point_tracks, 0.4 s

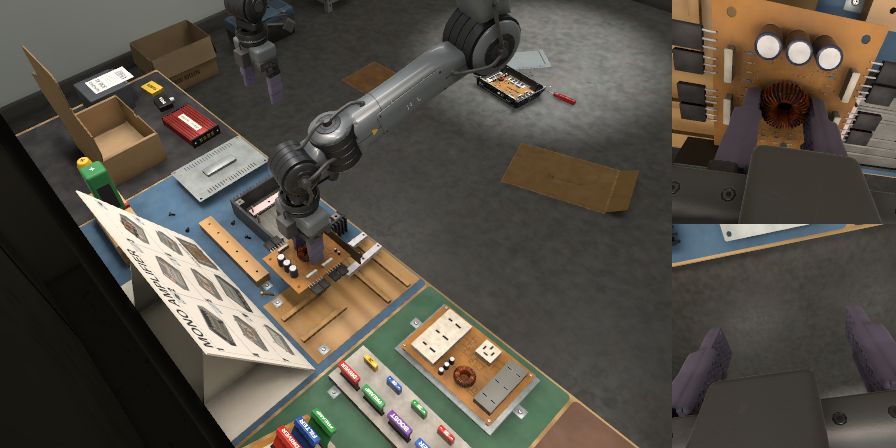R -171 -316 1225, 6 66 75, -66 -53 52, 94. L -52 48 992, 7 66 75, -66 -53 53, 36. Base. Camera 868, -7 -66 -75
0: (252.7, 40.4, 1.135)
1: (276.6, 97.6, 1.195)
2: (247.8, 78.2, 1.255)
10: (299.9, 205.0, 0.902)
11: (298.2, 240.5, 1.007)
12: (317.1, 257.0, 0.977)
base: (0.000, 0.000, 0.000)

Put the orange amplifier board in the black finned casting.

0: (252.6, 40.4, 1.135)
1: (276.5, 97.7, 1.195)
2: (247.7, 78.3, 1.255)
10: (291.6, 166.3, 0.973)
11: (292.1, 204.4, 1.075)
12: (306.6, 216.2, 1.050)
